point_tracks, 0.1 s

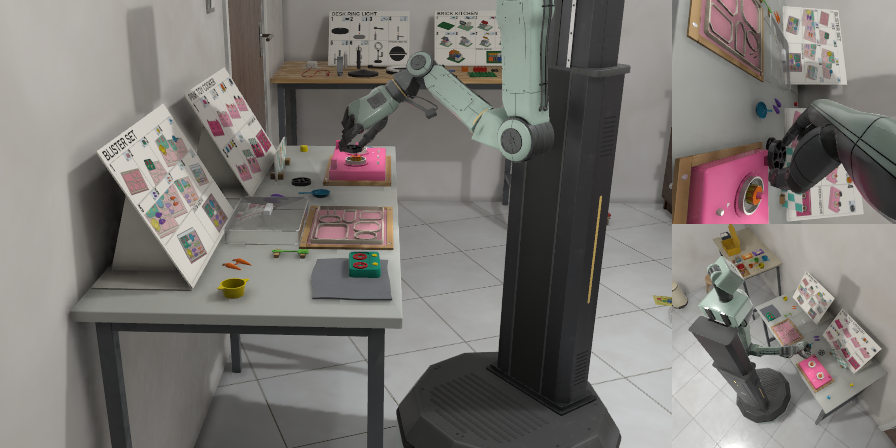R 46 -207 1972, -38 59 71, -77 22 -60, 29, tips 19 24 149, 19 90 150, 8 54 76, -13 51 67. Base. Camera 601, -1 -94 -35
0: (371.6, 111.0, 1.887)
1: (359.7, 141.8, 1.987)
2: (345.4, 144.8, 1.958)
3: (0.019, 0.024, 0.149)
4: (0.019, 0.090, 0.150)
5: (0.008, 0.054, 0.076)
6: (-0.013, 0.051, 0.067)
base: (0.000, 0.000, 0.000)

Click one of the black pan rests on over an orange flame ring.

0: (369.2, 110.0, 1.922)
1: (359.9, 140.2, 2.022)
2: (349.0, 141.9, 2.006)
3: (0.020, 0.032, 0.147)
4: (0.020, 0.082, 0.150)
5: (0.008, 0.053, 0.077)
6: (-0.013, 0.051, 0.068)
base: (0.000, 0.000, -0.001)
